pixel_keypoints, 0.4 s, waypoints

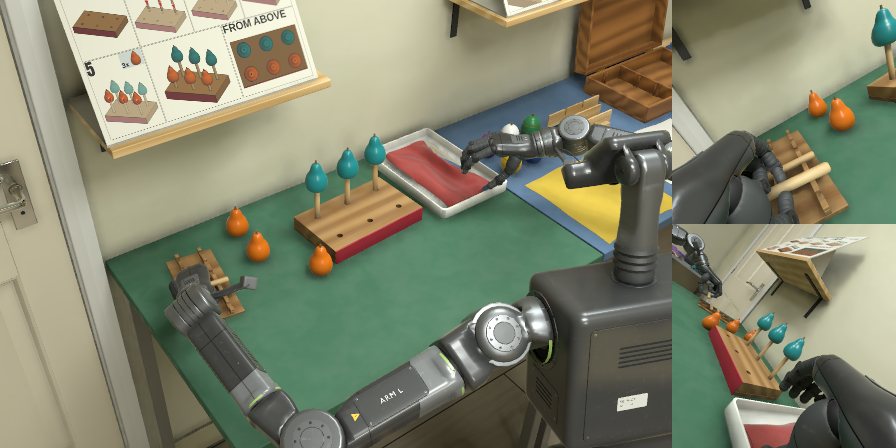R 323 -109 1722, -58 62 53, -82 -45 -36, 62, tips 15 8 124, 21 85 125, 4 85 125, -13 86 121, -27 88 109. L -241 144 1483, 12 46 88, 40 79 -46, 1, tips 18 -34 106, 19 -57 108, 6 -43 67, -10 -40 61, -21 -40 55. Base. Camera 1083, 0 -78 -62

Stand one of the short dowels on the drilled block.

R678373500656440501626413499t500499500i500500500m500500500l500500500 L373545492384592493381581491t500499499i500503499m500500500r500500500l501500500 B500500500
